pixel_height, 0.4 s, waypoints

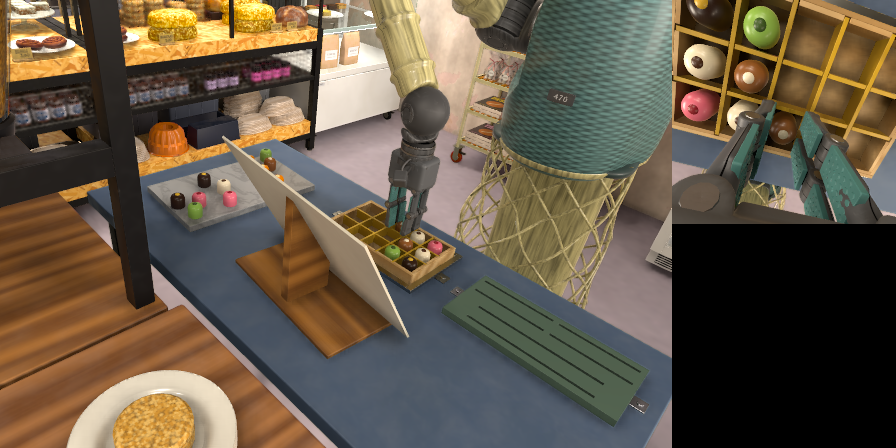R 190 540 875, 0 100 0, -70 0 71, 28. Camera 586, 5 54 84, 100 -10 0

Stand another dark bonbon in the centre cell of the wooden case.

R394200085500499500500
